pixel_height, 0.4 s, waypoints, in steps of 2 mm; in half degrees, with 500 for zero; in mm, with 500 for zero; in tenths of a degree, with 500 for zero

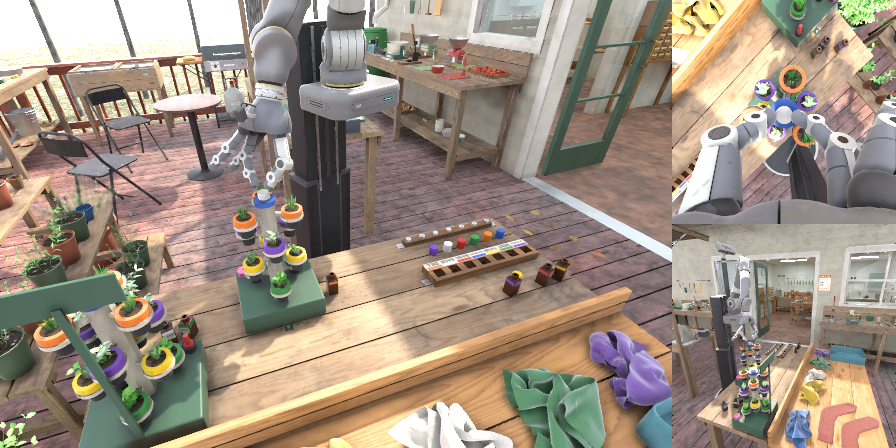R -179 353 723, -17 94 -29, -88 -1 48, 19, tips 0 -23 176, 30 123 158, 0 20 178, -30 119 162. Base. Camera 1520, -1 55 83, 100 2 0

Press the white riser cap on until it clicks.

R260179583518500489483t500509500i500502498m500491500r500505495 B500500500
